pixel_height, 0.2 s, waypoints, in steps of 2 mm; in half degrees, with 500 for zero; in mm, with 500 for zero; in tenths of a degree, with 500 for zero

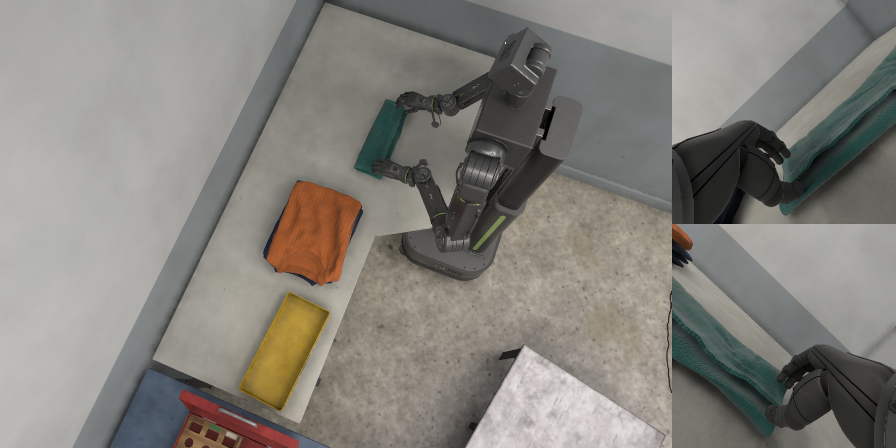R 212 1989 1062, -47 87 16, -82 -50 28, 30, tips 13 18 105, 18 61 105, 3 61 105, -10 61 102, -24 63 92. L 118 1987 807, -45 86 22, 78 50 -37, 31, tips 13 -18 104, 18 -61 105, 3 -61 105, -11 -61 102, -23 -63 92. Base. Camera 2825, -3 96 28, 100 3 0

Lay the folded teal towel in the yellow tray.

R403108418498500496501t500500500i500500500m500500500r500500501l500500501 L381168418498500496501t500500501i500499500m500500500r500500500l499500501 B500500500
